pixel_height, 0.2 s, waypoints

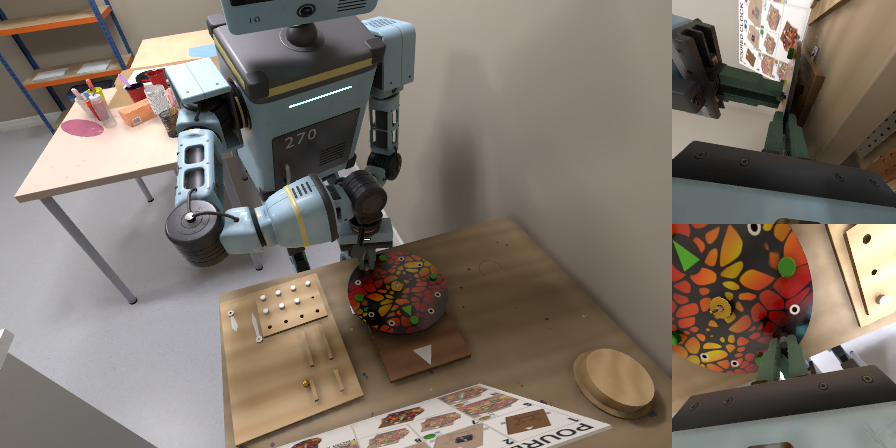R 21 629 520, 0 100 0, -100 0 -2, 12. L 32 651 555, 44 0 -90, -1 100 -1, 6. Base. Camera 685, -5 69 72, 100 8 0

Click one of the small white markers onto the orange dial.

R366264051500500500488 L369257033500500501494 B500500500
